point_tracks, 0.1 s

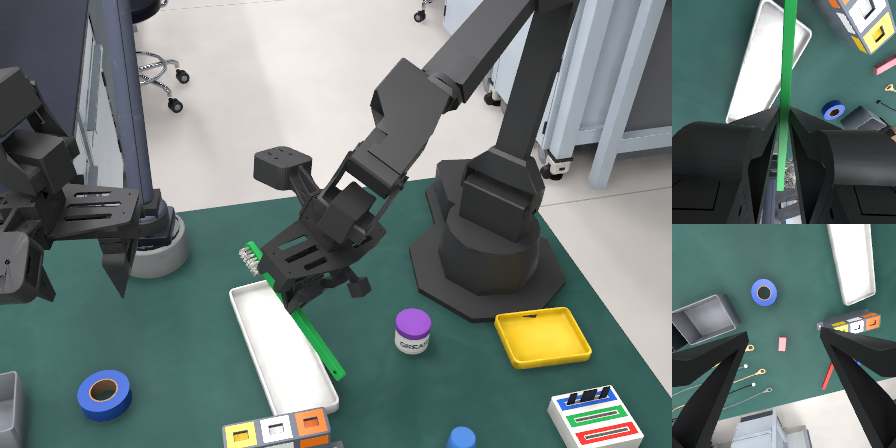R -235 62 643, 6 74 67, 100 -6 -3, 66. L -47 83 746, -41 65 64, -66 28 -70, 7. Camera 679, 0 -76 -65
0: (38.0, 190.0, 0.562)
1: (37.5, 291.9, 0.644)
2: (128.8, 286.9, 0.641)
10: (337.1, 228.3, 0.669)
11: (282.8, 304.7, 0.736)
12: (300.2, 295.9, 0.755)

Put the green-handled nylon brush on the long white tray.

0: (38.2, 189.7, 0.562)
1: (37.4, 291.6, 0.644)
2: (128.8, 286.7, 0.641)
10: (320.7, 225.4, 0.687)
11: (281.3, 303.8, 0.758)
12: (296.6, 297.1, 0.772)
